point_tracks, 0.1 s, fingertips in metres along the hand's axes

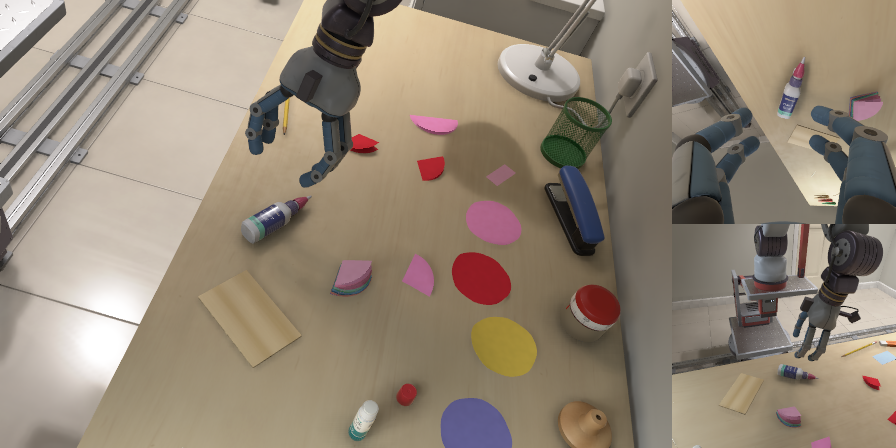R -61 -89 791, -40 72 57, 83 55 -11, 63, tips 18 -42 147, 18 37 147, -18 37 147, -18 -37 146. Camera 678, 18 -63 -76
0: (323.9, 75.7, 0.723)
1: (262.3, 137.9, 0.796)
2: (314.8, 172.0, 0.787)
3 thumb: (0.018, -0.042, 0.147)
4 index: (0.018, 0.037, 0.147)
5 middle: (-0.018, 0.037, 0.147)
6 ring: (-0.018, -0.037, 0.146)

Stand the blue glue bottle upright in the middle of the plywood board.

0: (323.6, 86.8, 0.740)
1: (265.3, 145.9, 0.818)
2: (310.8, 184.1, 0.792)
3 thumb: (0.018, -0.041, 0.147)
4 index: (0.018, 0.041, 0.147)
5 middle: (-0.018, 0.041, 0.147)
6 ring: (-0.018, -0.041, 0.147)
